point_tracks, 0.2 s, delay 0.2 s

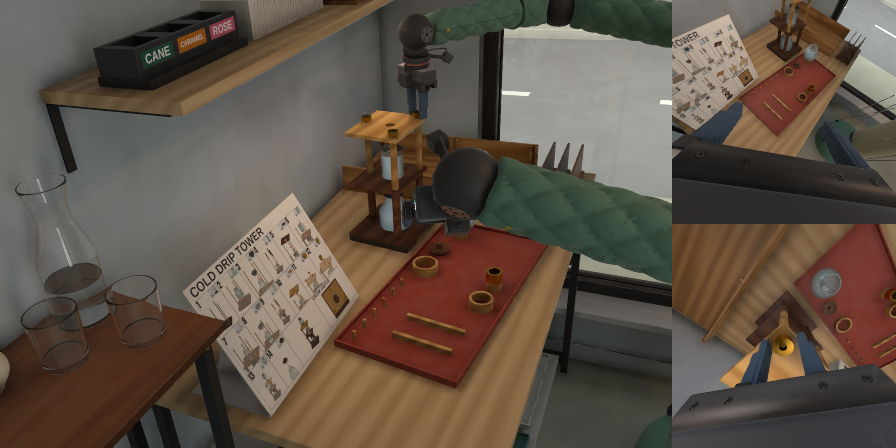R 215 -295 1708, 8 87 49, 48 39 -78, 37. L 171 -12 1013, 4 19 98, 100 -9 -2, 110. Camera 927, -9 -87 -49
0: (415.7, 66.1, 1.649)
1: (410.6, 108.4, 1.730)
2: (423.1, 113.9, 1.685)
10: (456.0, 198.0, 0.895)
11: (486.2, 211.4, 1.012)
12: (403.2, 218.8, 1.015)

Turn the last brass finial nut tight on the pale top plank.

0: (415.6, 66.7, 1.650)
1: (405.9, 111.9, 1.713)
2: (427.6, 111.3, 1.703)
10: (456.2, 198.2, 0.896)
11: (486.4, 211.7, 1.012)
12: (403.3, 219.1, 1.015)
